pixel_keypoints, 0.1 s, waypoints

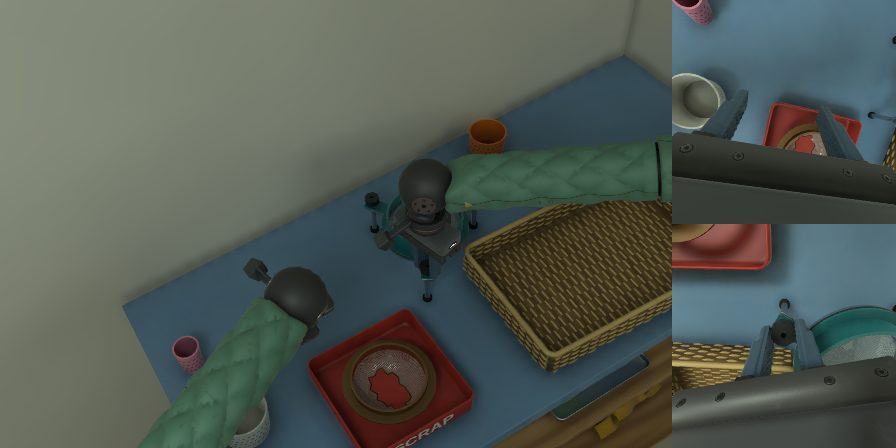R 161 73 1462, 10 64 77, -69 -51 51, 26. L -67 160 1331, -6 28 96, 84 -50 20, 80. Camera 1288, -9 -63 -77

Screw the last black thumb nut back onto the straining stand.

R589498502590569505589555498 L459627500
